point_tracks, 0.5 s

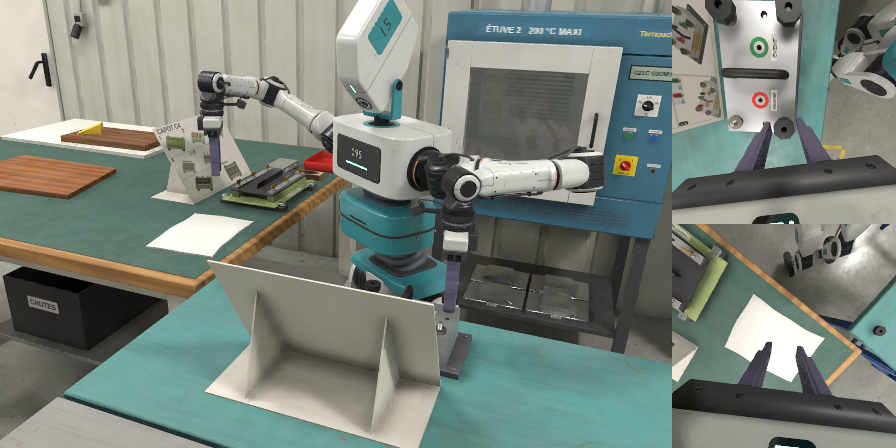R -362 -165 1763, -2 93 37, 11 37 -92, 45. L 246 161 1261, -1 93 36, 20 -35 91, 46. Base. Camera 1622, 1 -93 -37
0: (212.9, 129.2, 1.719)
1: (216.1, 165.5, 1.793)
2: (214.5, 171.5, 1.733)
10: (453.7, 246.5, 1.217)
11: (449.3, 290.4, 1.291)
12: (448.6, 304.8, 1.230)
base: (0.000, 0.000, 0.000)

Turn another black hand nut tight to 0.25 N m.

0: (212.9, 129.1, 1.719)
1: (216.1, 165.5, 1.793)
2: (214.5, 171.4, 1.733)
10: (453.8, 246.6, 1.217)
11: (449.3, 293.3, 1.278)
12: (448.8, 301.7, 1.243)
